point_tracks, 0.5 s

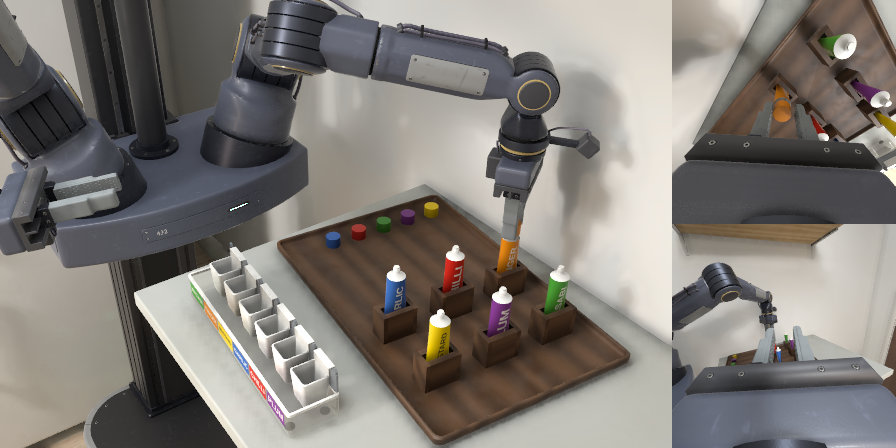R -263 -38 907, 97 -22 3, 15 54 -83, 26. L 262 0 1165, 2 83 55, -40 51 -76, 32. Base. Camera 782, -2 -83 -55
0: (4.2, 213.4, 0.904)
1: (108.6, 180.5, 0.926)
2: (105.0, 200.7, 0.889)
10: (521.1, 151.3, 1.099)
11: (507.7, 231.9, 1.145)
12: (515.8, 214.2, 1.185)
base: (0.000, 0.000, 0.000)

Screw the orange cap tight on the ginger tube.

0: (4.3, 213.2, 0.904)
1: (108.8, 180.4, 0.926)
2: (105.2, 200.5, 0.889)
10: (520.8, 151.2, 1.100)
11: (510.2, 230.3, 1.149)
12: (512.7, 215.2, 1.183)
